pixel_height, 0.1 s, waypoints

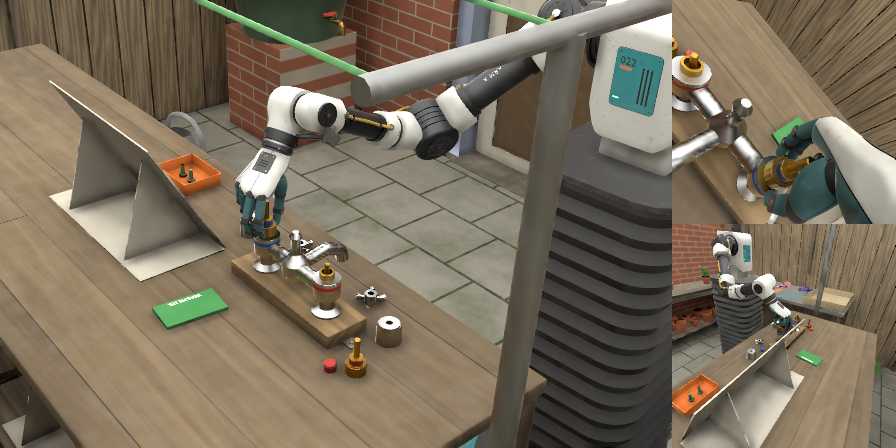R -110 828 1387, 0 100 2, -53 1 -85, 41, tips 15 19 125, 24 75 125, 6 75 125, -10 40 66, -22 39 59. Base. Camera 949, 1 51 86, 100 -2 0

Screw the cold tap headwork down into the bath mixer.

R266224121498438499499t500501500i500500500m500499500r500500500l501500499 B500501500
